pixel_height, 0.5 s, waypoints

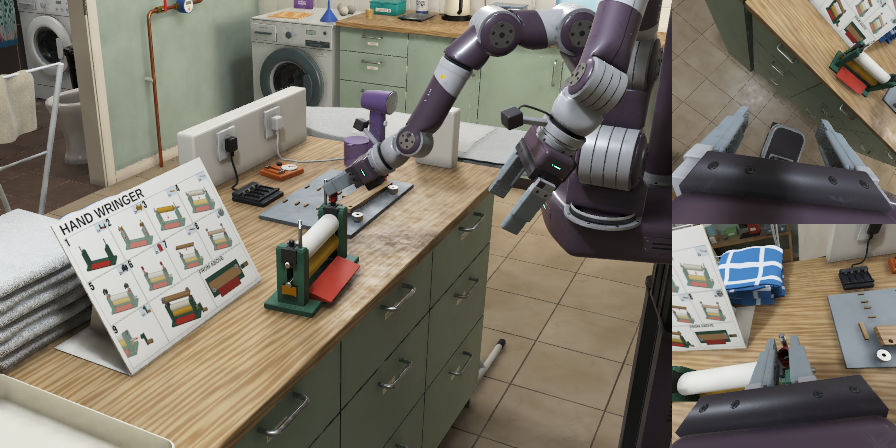R -7 647 1678, -77 56 30, 36 0 93, 19. L 262 472 1145, -47 87 14, -1 -16 99, 94. Base. Camera 836, 0 40 92, 100 0 0

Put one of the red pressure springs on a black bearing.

R331190178500500500481 L505205364
